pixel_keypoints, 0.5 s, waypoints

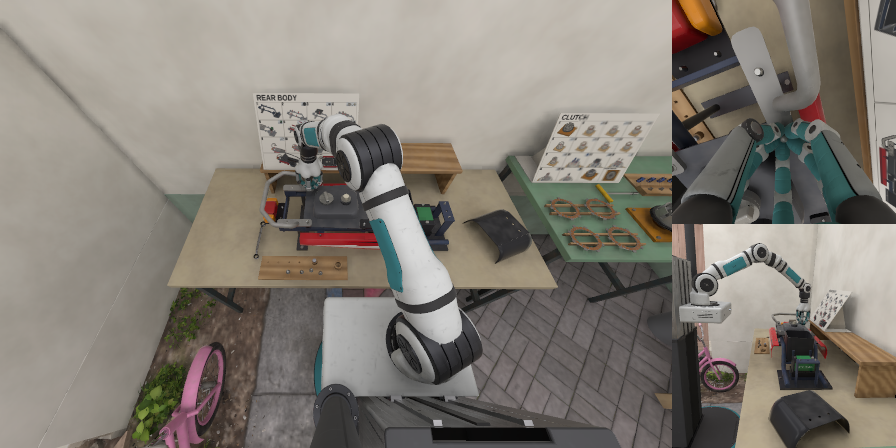R -109 -166 955, -5 51 86, 96 -22 19, 7, tips 0 -12 146, 12 -2 146, 5 10 146, -8 8 146, -11 -5 145. Base. Head 0 57. Camera 906, 0 -54 -84

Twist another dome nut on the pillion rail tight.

R472409500473439505475442495t500511494i485499491m495487492r510489492l511506493 B500500500
